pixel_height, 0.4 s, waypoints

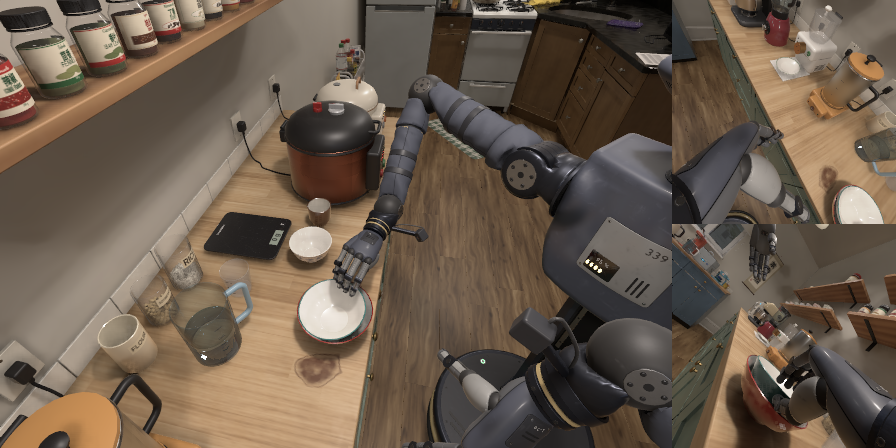R 19 645 495, -41 74 -53, -27 -65 -71, 16, tips 15 32 123, 21 63 126, 4 63 125, -13 63 122, -28 65 109. L 103 460 174, -46 67 58, 43 -40 81, 96, tips 15 12 123, 21 -106 124, 4 -106 125, -13 -107 122, -28 -104 102. Camera 723, -2 67 74, 100 3 0

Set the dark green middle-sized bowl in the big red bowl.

R352286079500500500506t500494502i500500500m500500500r500500500l500500500 L429402263
